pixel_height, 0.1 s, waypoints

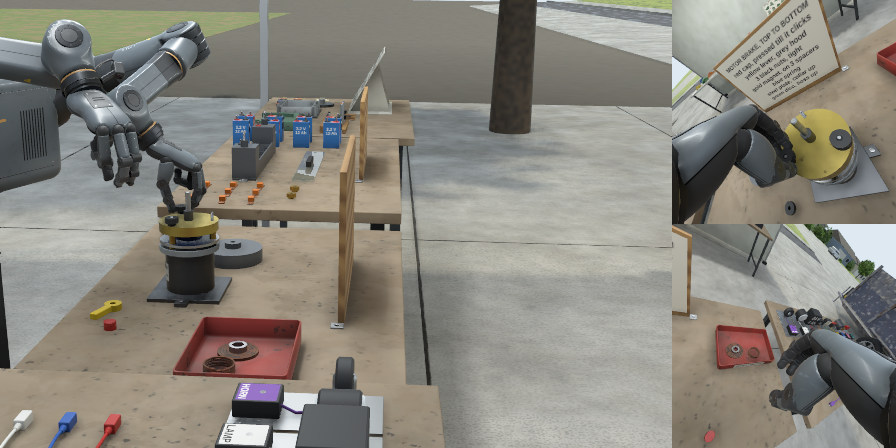R -347 298 1352, 1 100 0, 69 0 -73, 33, tips 17 22 123, 26 71 124, 6 71 124, -13 40 67. L -298 426 1657, 0 100 -1, -98 0 -20, 16, tips 16 -27 124, 25 -60 125, 6 -58 125, -13 -42 57. Base. Camera 591, 0 27 96, 100 -1 0

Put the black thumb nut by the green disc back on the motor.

R116173292500500500499t500500500i500500500m500500501r500500500 L182204164500501500506t500504500i500497500m500497500r500500500 B500500500
